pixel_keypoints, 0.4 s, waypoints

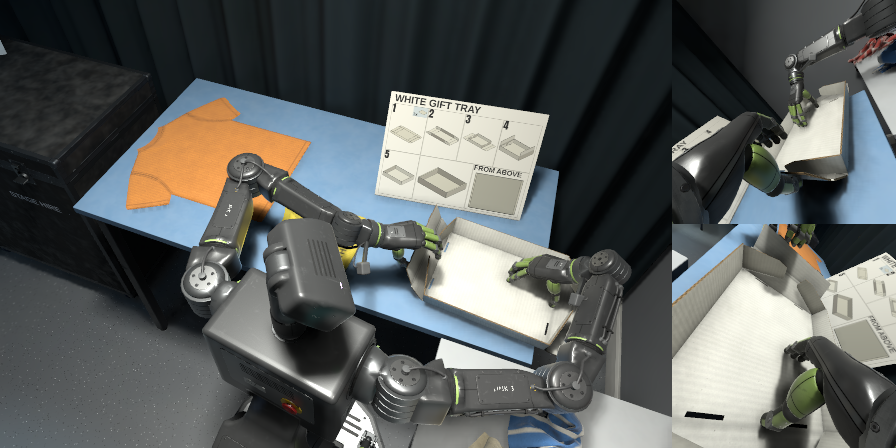R 496 169 1258, -2 61 79, -76 -52 38, 96, tips 16 -9 123, 21 106 124, 4 106 125, -12 107 122, -28 105 102. L 210 85 1207, 49 51 70, -87 36 35, 61, tips 16 -8 124, 21 -84 126, 4 -84 125, -12 -85 122, -28 -87 109. Base. Camera 1892, 1 -63 -78

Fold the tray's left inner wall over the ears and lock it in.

R707561509713620505671583507t499502500i500500500m501500501r500501500l500500500 L584512486585557485612548490t499496500i500499500m500500500r500500500 B500500500
